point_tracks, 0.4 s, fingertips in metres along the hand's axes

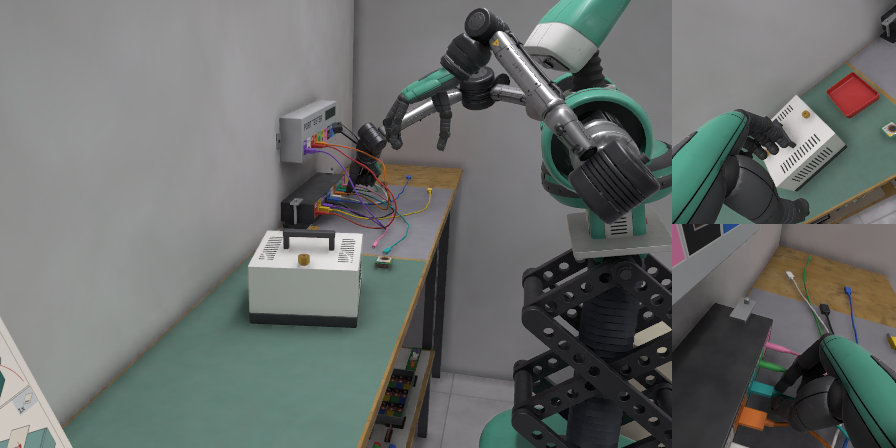R 39 -97 1950, -40 82 40, 34 -27 90, 0, tips 14 39 124, 16 57 126, 7 43 70, -10 40 62, -21 40 55. L 148 -146 1225, -1 95 30, 97 9 -24, 61, tips 15 -9 125, 21 -85 126, 4 -85 125, -12 -86 122, -27 -87 110. Base. Camera 538, 1 -95 -30
0: (366.4, 152.0, 1.902)
1: (347.7, 189.6, 1.941)
2: (350.0, 188.0, 1.959)
3 thumb: (0.014, 0.039, 0.124)
4 index: (0.016, 0.057, 0.126)
5 middle: (0.007, 0.043, 0.070)
6 ring: (-0.010, 0.040, 0.062)
7 little: (-0.021, 0.040, 0.055)
10: (421.8, 72.0, 1.189)
11: (441.4, 142.2, 1.215)
12: (396.2, 139.6, 1.235)
13 thumb: (0.015, -0.009, 0.125)
14 index: (0.021, -0.085, 0.126)
15 middle: (0.004, -0.085, 0.125)
16 ring: (-0.012, -0.086, 0.122)
17 little: (-0.027, -0.087, 0.110)
base: (0.000, 0.000, 0.000)

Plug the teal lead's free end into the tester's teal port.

0: (371.3, 144.8, 1.899)
1: (351.0, 182.5, 1.933)
2: (353.3, 180.5, 1.957)
3 thumb: (0.016, 0.032, 0.124)
4 index: (0.015, 0.062, 0.125)
5 middle: (0.007, 0.043, 0.074)
6 ring: (-0.010, 0.040, 0.066)
7 little: (-0.021, 0.039, 0.059)
10: (422.1, 71.9, 1.188)
11: (441.7, 142.1, 1.215)
12: (396.4, 139.5, 1.234)
14 index: (0.021, -0.084, 0.126)
15 middle: (0.004, -0.084, 0.125)
17 little: (-0.027, -0.087, 0.109)
